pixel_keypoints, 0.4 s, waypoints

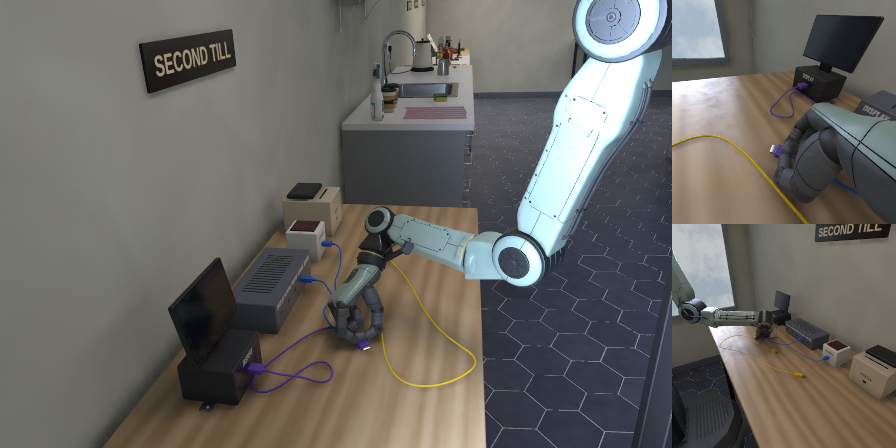R 59 249 1127, 24 97 -5, -90 20 -39, 0, tips 23 46 127, 26 61 123, 8 52 78, -13 50 70. Base. Camera 668, -5 -92 -38

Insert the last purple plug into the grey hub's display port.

R512595500531676500523680500t499498502i498503507m500500512r500499510 B500500500
